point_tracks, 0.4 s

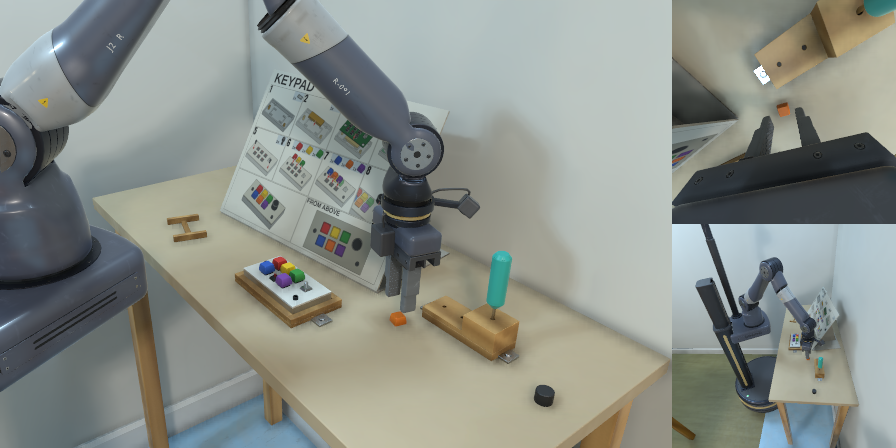R 91 101 866, -2 90 43, 39 41 -83, 34. Camera 1308, 1 -90 -43
0: (405.4, 217.7, 0.814)
1: (390.6, 284.9, 0.888)
2: (408.8, 304.0, 0.844)

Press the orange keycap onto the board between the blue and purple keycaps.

0: (403.7, 236.5, 0.828)
1: (389.2, 301.1, 0.902)
2: (407.2, 320.9, 0.857)
